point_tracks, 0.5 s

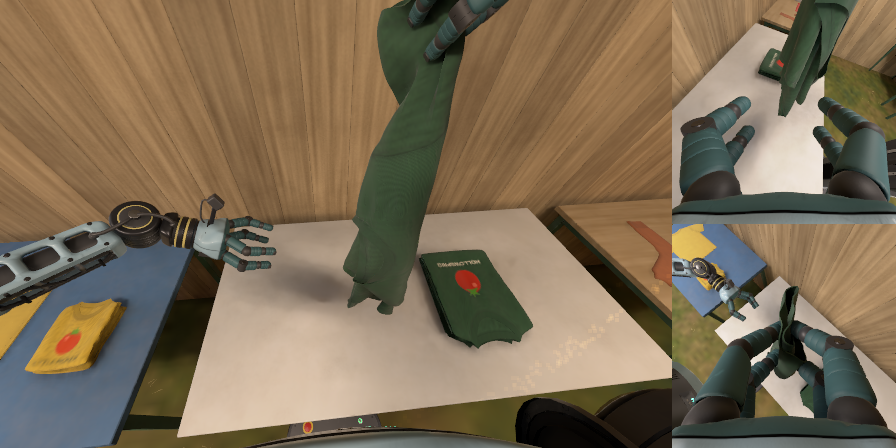R 97 -198 225, -50 21 84, 62 -59 52, 0, tips 19 -2 131, 19 11 132, -19 8 132, -19 -8 132. L -155 46 494, 87 20 46, 29 54 -79, 69, tips 19 43 131, 19 -43 131, -19 -43 131, -19 43 131. Base. Head -5 48. Camera 837, 0 -67 -74
0: (618.0, -177.7, 0.125)
1: (427.6, 27.5, 0.220)
2: (435.5, 24.8, 0.231)
3: (0.019, -0.002, 0.131)
4: (0.019, 0.011, 0.132)
5: (-0.019, 0.008, 0.132)
6: (-0.019, -0.008, 0.132)
10: (203.1, 234.4, 0.439)
11: (265.9, 257.2, 0.459)
12: (264.0, 232.2, 0.530)
13: (0.019, 0.043, 0.131)
14: (0.019, -0.043, 0.131)
15: (-0.019, -0.043, 0.131)
16: (-0.019, 0.043, 0.131)
base: (0.000, 0.000, 0.000)
head: (-0.089, 0.837)

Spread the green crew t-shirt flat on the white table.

0: (615.5, -173.5, 0.131)
1: (430.7, 29.1, 0.220)
2: (433.7, 23.2, 0.231)
3: (0.018, 0.028, 0.108)
4: (0.019, -0.033, 0.096)
5: (-0.019, -0.035, 0.095)
6: (-0.019, 0.035, 0.095)
10: (209.8, 239.7, 0.453)
11: (270.0, 262.6, 0.470)
12: (268.4, 237.9, 0.542)
